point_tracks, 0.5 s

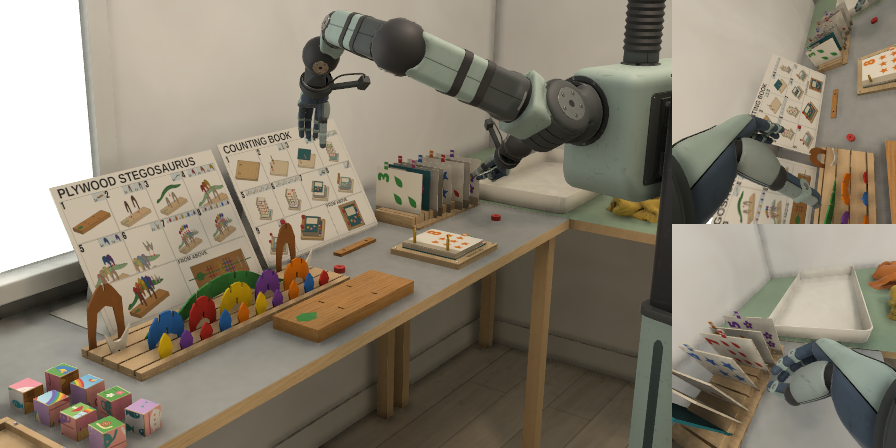R 367 -129 2326, -72 42 55, 61 1 79, 7, tips 13 29 104, 20 49 106, 5 50 106, -8 34 56. L -37 -172 1807, 0 96 29, 22 28 -93, 81, tips 13 10 103, 18 -89 104, 3 -89 105, -11 -90 102. Base. Camera 694, 0 -96 -30
0: (515.0, 151.9, 2.260)
1: (473.9, 173.0, 2.315)
2: (479.0, 173.6, 2.337)
3: (0.013, 0.029, 0.104)
4: (0.020, 0.049, 0.106)
5: (0.005, 0.050, 0.106)
6: (-0.008, 0.034, 0.056)
10: (316.4, 77.7, 1.772)
11: (321.9, 142.4, 1.760)
12: (311.8, 132.8, 1.854)
13: (0.013, 0.010, 0.103)
14: (0.018, -0.089, 0.104)
15: (0.003, -0.089, 0.105)
16: (-0.011, -0.090, 0.102)
base: (0.000, 0.000, 0.000)

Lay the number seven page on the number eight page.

0: (512.7, 148.0, 2.300)
1: (473.8, 166.2, 2.370)
2: (478.9, 164.3, 2.390)
6: (-0.008, 0.034, 0.055)
10: (316.3, 77.8, 1.772)
11: (321.8, 142.5, 1.760)
12: (311.7, 132.9, 1.854)
